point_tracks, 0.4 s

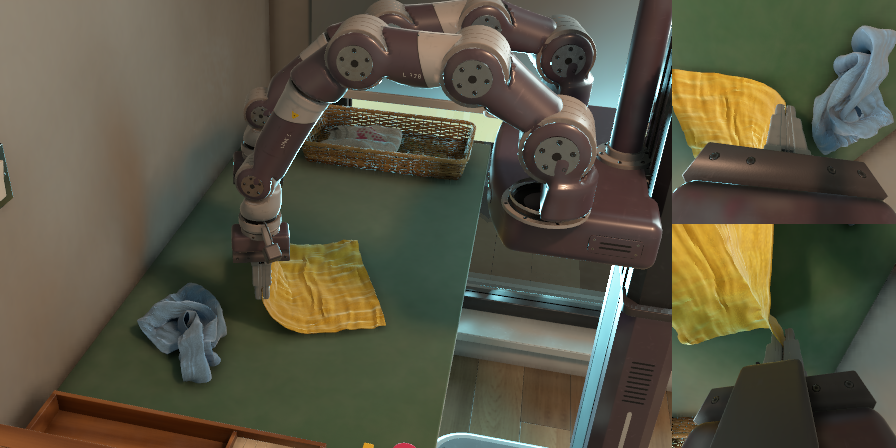R -159 -25 1667, -10 85 52, -99 -3 -15, 6. L -128 113 1455, -2 85 53, -99 4 -10, 2. Base. Camera 1744, 2 -85 -53
0: (257.9, 157.0, 1.604)
1: (261.4, 210.8, 1.669)
2: (248.3, 210.4, 1.665)
10: (259.5, 229.8, 1.391)
11: (254.7, 288.5, 1.454)
12: (267.4, 288.0, 1.456)
base: (0.000, 0.000, 0.000)

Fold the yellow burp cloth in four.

0: (258.7, 156.9, 1.604)
1: (261.3, 210.6, 1.669)
2: (249.6, 210.3, 1.665)
10: (260.8, 229.6, 1.391)
11: (256.6, 288.3, 1.454)
12: (268.2, 287.7, 1.456)
